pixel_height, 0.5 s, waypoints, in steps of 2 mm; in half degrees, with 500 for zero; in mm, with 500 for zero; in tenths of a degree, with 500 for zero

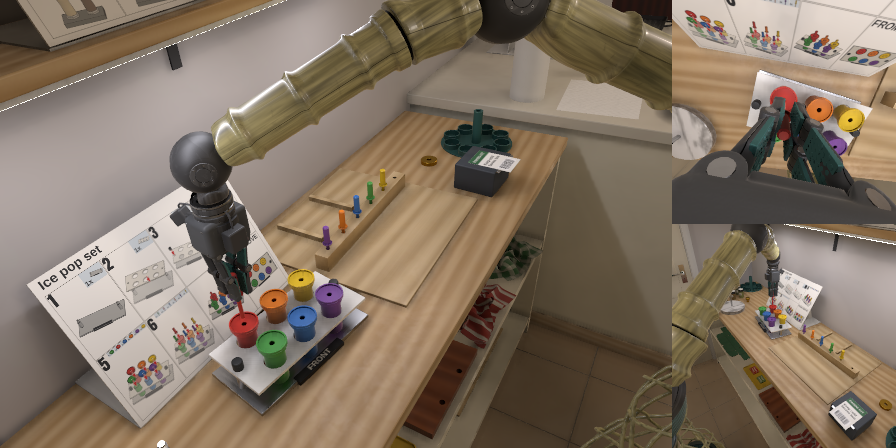R -220 564 648, 0 100 0, 66 0 76, 11. Base. Camera 1616, -5 58 82, 100 8 0

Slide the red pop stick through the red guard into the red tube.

R234288520500500501489 B500500500
